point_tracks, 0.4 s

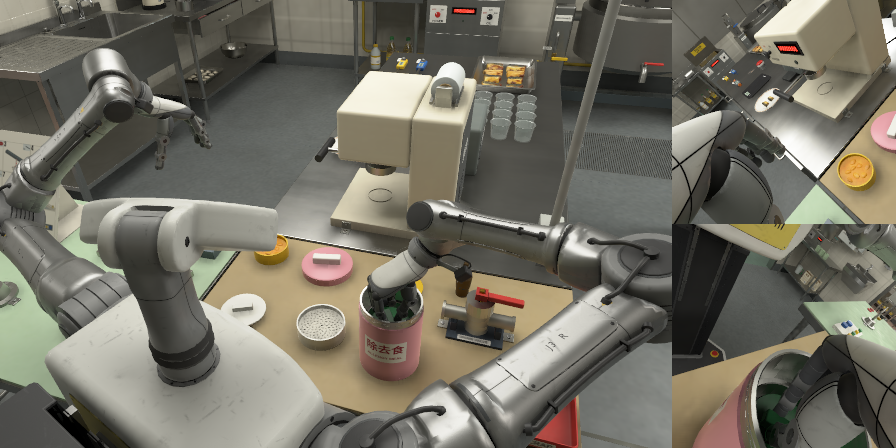R 106 187 977, 3 80 59, -98 13 -13, 2, tips 16 36 134, 18 59 136, 7 48 68, -11 47 60. L -334 -155 1093, 4 81 59, -59 49 -64, 104, tips 9 10 133, 25 -112 135, 7 -113 135, -11 -113 131. Base. Camera 854, -4 -81 -59
0: (391.3, 273.1, 0.906)
1: (394.5, 317.7, 0.978)
2: (383.8, 319.4, 0.976)
3: (0.016, 0.036, 0.134)
4: (0.018, 0.059, 0.136)
5: (0.007, 0.048, 0.068)
6: (-0.011, 0.047, 0.060)
10: (170.4, 100.3, 1.023)
11: (160.1, 164.1, 1.054)
12: (204.3, 141.5, 1.133)
13: (0.009, 0.010, 0.133)
14: (0.025, -0.112, 0.135)
15: (0.007, -0.113, 0.135)
16: (-0.011, -0.113, 0.131)
base: (0.000, 0.000, 0.000)

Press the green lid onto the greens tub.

0: (390.8, 288.6, 0.928)
1: (393.6, 331.0, 1.001)
2: (383.9, 332.6, 0.998)
3: (0.020, 0.071, 0.117)
4: (0.025, 0.023, 0.116)
6: (-0.011, 0.046, 0.061)
10: (170.2, 100.3, 1.023)
11: (159.9, 164.1, 1.054)
12: (204.2, 141.5, 1.133)
